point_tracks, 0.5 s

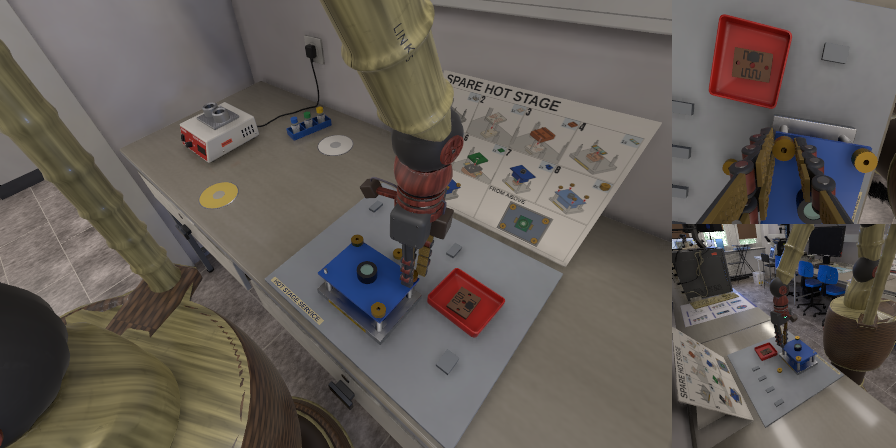R 136 85 592, 10 68 73, -53 65 -54, 22. Base. Camera 615, -10 -68 -73
0: (415.5, 225.0, 0.505)
1: (415.2, 261.7, 0.603)
2: (405.6, 278.8, 0.581)
base: (0.000, 0.000, 0.000)

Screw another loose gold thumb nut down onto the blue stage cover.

0: (415.0, 225.2, 0.506)
1: (420.8, 270.8, 0.590)
2: (400.0, 269.5, 0.596)
